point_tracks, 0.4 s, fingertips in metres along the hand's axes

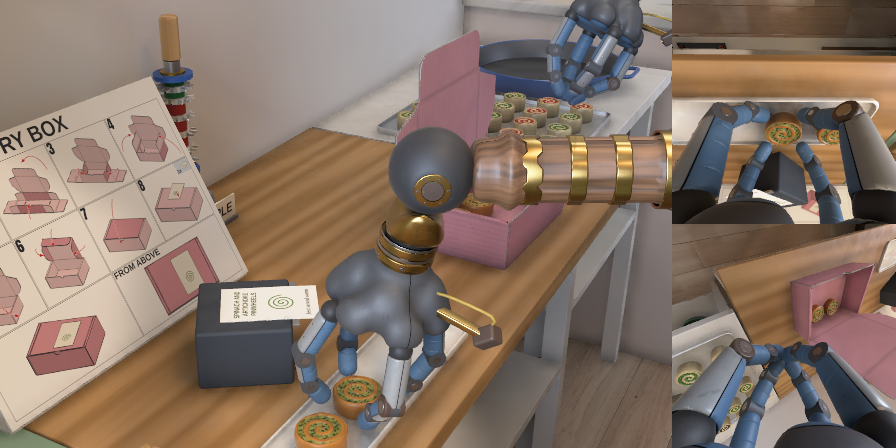R 380 -216 1570, -48 87 13, -88 -45 -17, 5, tips 0 -13 176, 8 -1 175, 0 12 175, -8 -1 175. L 25 180 1046, -23 81 53, 25 58 -78, 61, tips 0 40 178, 41 -1 179, 0 -40 179, -41 0 179. Base. Camera 647, -1 -90 -43
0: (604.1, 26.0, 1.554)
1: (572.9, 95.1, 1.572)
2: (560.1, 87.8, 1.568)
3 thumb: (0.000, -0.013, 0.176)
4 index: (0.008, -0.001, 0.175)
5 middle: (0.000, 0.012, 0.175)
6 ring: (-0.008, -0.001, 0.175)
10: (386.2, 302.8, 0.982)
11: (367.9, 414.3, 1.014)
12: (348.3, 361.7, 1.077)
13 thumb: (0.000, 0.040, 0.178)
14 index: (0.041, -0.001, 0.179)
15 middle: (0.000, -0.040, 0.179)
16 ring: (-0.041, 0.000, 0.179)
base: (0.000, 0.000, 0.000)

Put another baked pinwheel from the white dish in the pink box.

0: (603.9, 26.0, 1.554)
1: (573.2, 95.4, 1.572)
2: (559.4, 87.5, 1.568)
3 thumb: (0.000, -0.015, 0.177)
4 index: (0.010, -0.002, 0.176)
5 middle: (0.000, 0.013, 0.176)
6 ring: (-0.009, 0.000, 0.177)
10: (385.7, 305.0, 0.984)
11: (365.6, 411.7, 1.022)
12: (349.0, 366.1, 1.075)
13 thumb: (0.000, 0.035, 0.179)
14 index: (0.036, 0.000, 0.179)
15 middle: (0.000, -0.034, 0.179)
16 ring: (-0.033, 0.000, 0.179)
base: (0.000, 0.000, -0.001)
